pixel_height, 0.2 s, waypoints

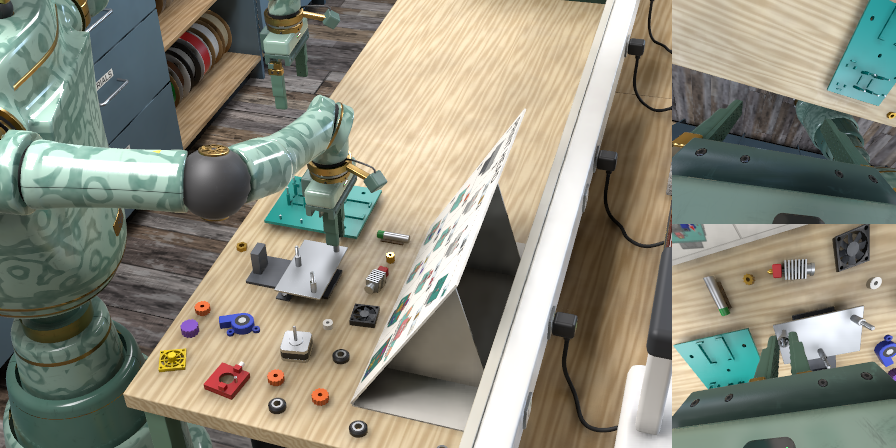R -64 989 1250, 0 100 0, -34 0 -94, 15. L -139 904 1590, 1 100 0, -29 0 -96, 110. Base. Camera 1055, -4 61 79, 100 6 0

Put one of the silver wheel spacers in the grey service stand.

R334235060500500500495 L291085151
